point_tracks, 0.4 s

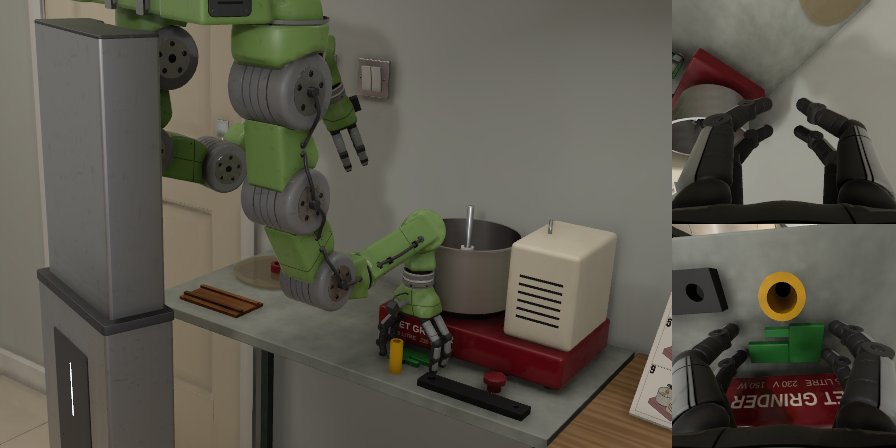R 150 256 1783, -4 96 29, -78 -21 58, 100, tips 18 -58 146, 18 58 147, -18 54 147, -18 -55 146. L 38 -141 1955, 30 80 52, -17 -50 85, 26, tips 19 21 147, 18 -21 147, -18 -21 147, -18 21 147. Base. Camera 784, 3 -95 -30
0: (415.9, 297.0, 1.748)
1: (438.0, 363.5, 1.748)
2: (386.9, 345.5, 1.818)
3: (0.018, -0.058, 0.146)
4: (0.018, 0.058, 0.147)
5: (-0.018, 0.054, 0.147)
6: (-0.018, -0.055, 0.146)
10: (335.7, 109.0, 1.892)
11: (350.6, 152.7, 1.975)
12: (354.6, 162.0, 1.936)
13: (0.019, 0.021, 0.147)
14: (0.018, -0.021, 0.147)
15: (-0.018, -0.021, 0.147)
16: (-0.018, 0.021, 0.147)
base: (0.000, 0.000, 0.000)

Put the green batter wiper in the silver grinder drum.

0: (415.6, 297.0, 1.747)
1: (437.6, 363.6, 1.747)
2: (386.2, 345.4, 1.817)
5: (-0.018, 0.060, 0.146)
6: (-0.018, -0.059, 0.146)
10: (335.8, 109.0, 1.892)
11: (350.7, 152.6, 1.975)
12: (354.8, 162.0, 1.935)
